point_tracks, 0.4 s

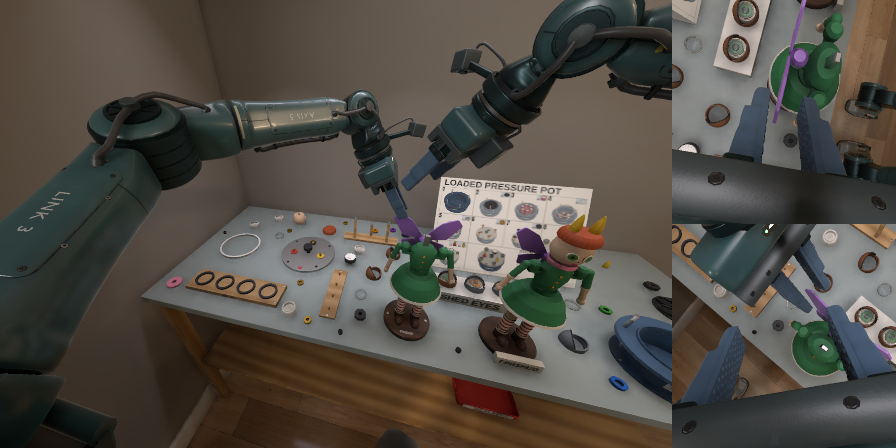R 147 -79 371, -35 43 83, 80 -33 50, 65. L 138 -31 474, 49 78 38, -21 54 -82, 23. Base. Camera 1287, 0 -84 -54
0: (490.2, 114.9, 0.271)
1: (407.0, 181.3, 0.350)
2: (438.0, 170.0, 0.393)
10: (376.3, 157.6, 0.428)
11: (400.5, 213.3, 0.456)
12: (400.0, 203.5, 0.492)
base: (0.000, 0.000, 0.000)

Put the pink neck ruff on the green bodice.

0: (489.5, 114.7, 0.271)
1: (406.4, 181.2, 0.350)
2: (437.5, 169.9, 0.393)
10: (340.0, 171.0, 0.432)
11: (370.6, 226.1, 0.459)
12: (363.5, 206.6, 0.527)
